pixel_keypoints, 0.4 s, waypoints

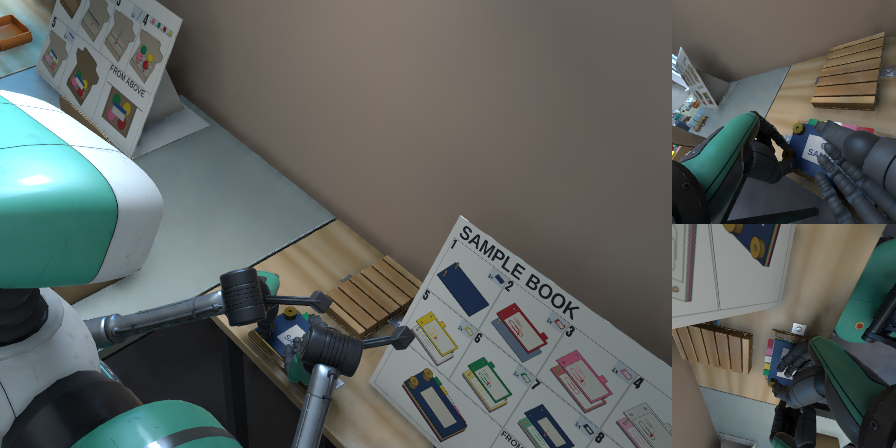R -33 162 1205, -24 -44 87, 3 89 46, 17, tips 15 31 125, 21 63 125, 4 63 125, -12 63 121, -28 65 110. L -109 157 1245, -3 70 72, -3 72 -70, 5, tips 15 -32 124, 15 -61 126, 6 -44 72, -10 -40 64, -21 -39 57. Base. Camera 1000, 4 -73 -68

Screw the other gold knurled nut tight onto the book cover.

R495731502476641500478674502t500500500i500500500m500503501r500499500l500500500 L425570501424651504435642496t502481493i503520492m500500496r500500495l501500497 B500500500
